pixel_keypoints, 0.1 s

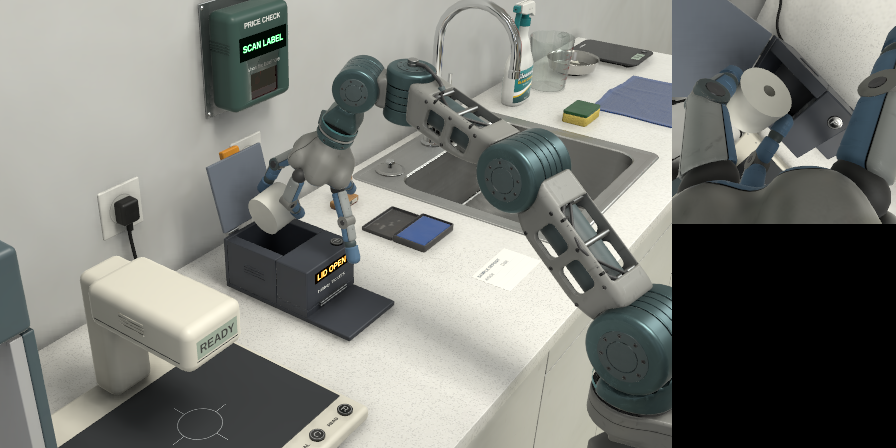R -64 -16 1405, -38 73 57, 68 64 -37, 160, tips 0 -79 161, 129 0 133, 0 126 136, 4 0 148. Camera 819, 1 -87 -49

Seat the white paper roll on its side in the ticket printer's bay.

R488399501426431501497536501t500518503i500500500m500500500r499500501
